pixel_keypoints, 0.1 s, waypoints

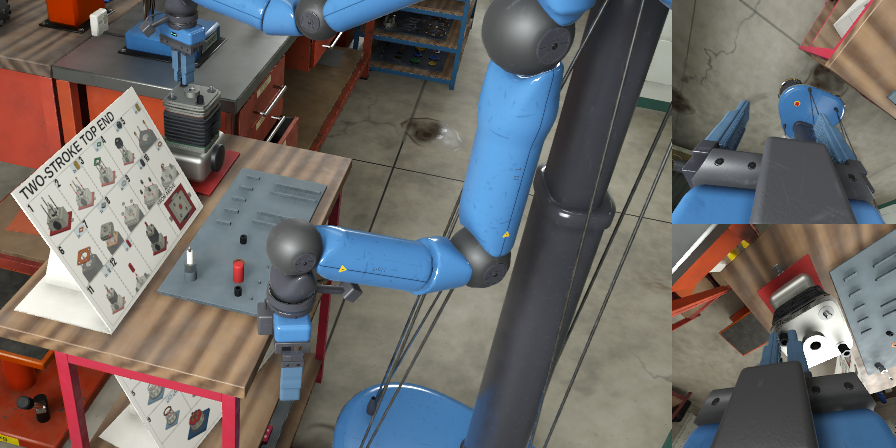R -343 -333 1722, -8 81 58, 80 40 -44, 13. L -72 211 1134, -8 81 58, -13 -59 80, 94. Base. Camera 1775, 8 -81 -58

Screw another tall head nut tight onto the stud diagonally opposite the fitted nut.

R346202500345276498352281501 L454619500448669500454753500 B500500500
